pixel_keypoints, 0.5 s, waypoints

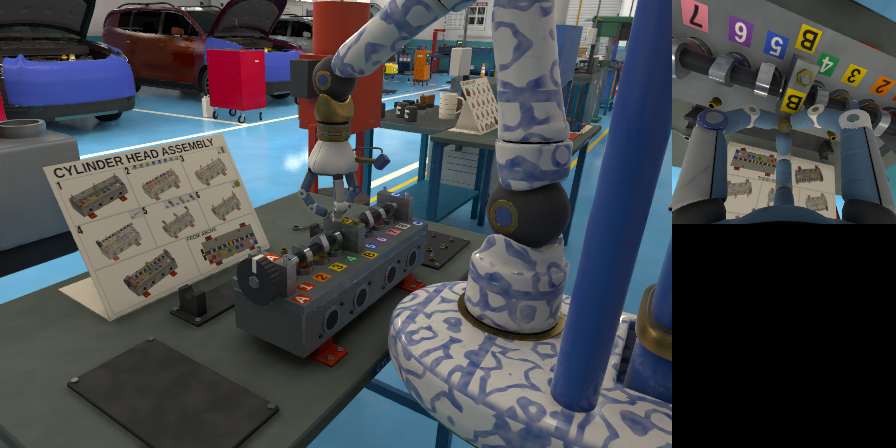R -7 -13 930, -2 93 37, -72 24 -65, 18, tips 0 -17 132, 15 8 132, -15 8 132. Base. Camera 507, 2 -93 -37

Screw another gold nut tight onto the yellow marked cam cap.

R496396499493485502498493497t500500500i500500500m500500500 B500500500
